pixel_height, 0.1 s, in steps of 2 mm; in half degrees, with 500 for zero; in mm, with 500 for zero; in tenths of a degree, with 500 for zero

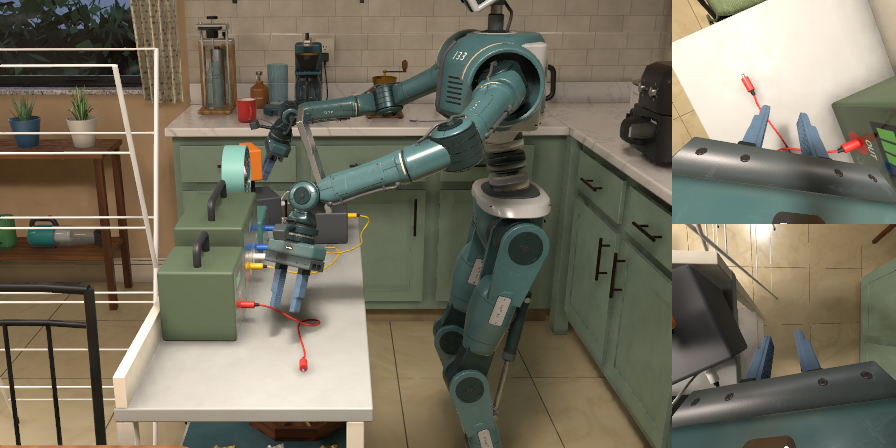R -226 584 2262, -41 91 10, -17 -18 97, 30. L -100 600 1323, -20 92 -35, -80 5 60, 39. Base. Camera 1494, 0 31 95, 100 0 0

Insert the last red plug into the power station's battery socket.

R263172455 L293317439500466502503
